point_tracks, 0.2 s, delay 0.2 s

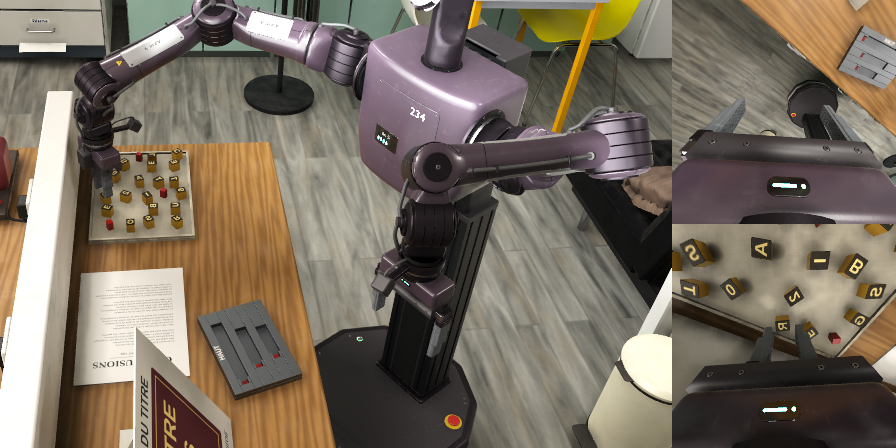R -531 -83 1820, -10 76 64, 65 54 -54, 31. L 109 157 1241, -10 76 64, -67 -53 53, 110. Base. Camera 2029, 10 -76 -64
0: (97.4, 143.0, 1.743)
1: (96.8, 180.8, 1.834)
2: (107.8, 192.3, 1.806)
10: (417.5, 267.7, 1.164)
11: (375.9, 299.5, 1.275)
12: (435.5, 349.1, 1.207)
base: (0.000, 0.000, 0.000)

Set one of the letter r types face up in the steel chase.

0: (97.1, 145.8, 1.749)
1: (96.6, 183.4, 1.839)
2: (107.5, 194.8, 1.812)
